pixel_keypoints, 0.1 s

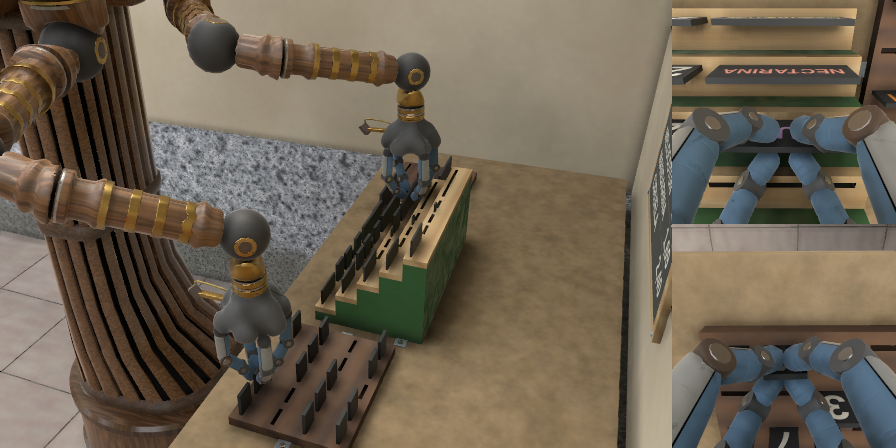R -138 259 1187, 2 86 51, 92 -22 33, 9, tips 0 -14 178, 14 -1 177, -1 15 177, -15 1 177. L 174 -78 1556, 5 87 49, -40 -43 81, 22, tips 0 21 178, 20 1 177, -1 -20 177, -21 -1 178. Base. Camera 880, -1 -86 -51

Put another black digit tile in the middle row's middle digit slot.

R417635499416716501427711498t500511493i484501490m501483490r517499490 L573372497568437499578449495t500503501i503499501m501497501r497501501 B500500500
